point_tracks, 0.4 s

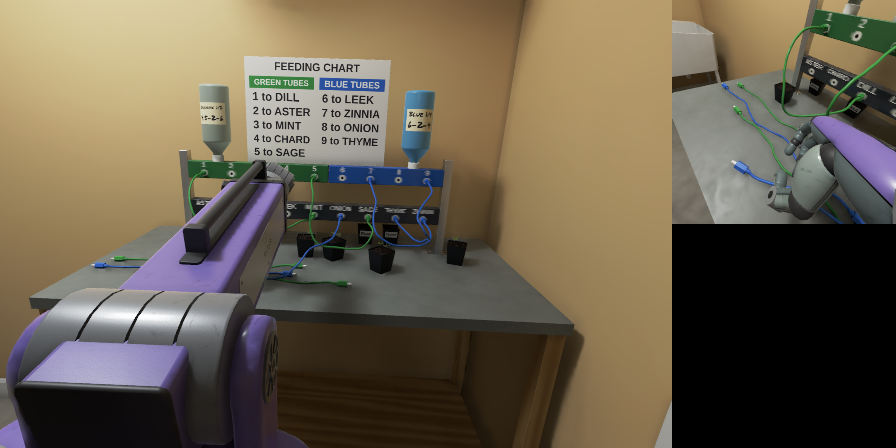R -265 68 845, -39 92 1, -41 -18 90, 9, tips 18 28 104, 18 68 105, 6 36 86, -9 31 79, -18 32 70. Base. Camera 402, 3 -96 -28
0: (243.9, 205.4, 0.845)
1: (225.3, 253.0, 0.832)
2: (223.8, 250.0, 0.858)
3: (0.018, 0.028, 0.104)
4: (0.018, 0.068, 0.105)
5: (0.006, 0.036, 0.086)
6: (-0.009, 0.031, 0.079)
7: (-0.018, 0.032, 0.070)
base: (0.000, 0.000, 0.000)

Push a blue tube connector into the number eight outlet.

0: (223.4, 218.9, 0.849)
1: (206.1, 267.1, 0.833)
2: (203.3, 263.8, 0.857)
4: (0.018, 0.067, 0.105)
5: (0.006, 0.036, 0.087)
6: (-0.009, 0.031, 0.078)
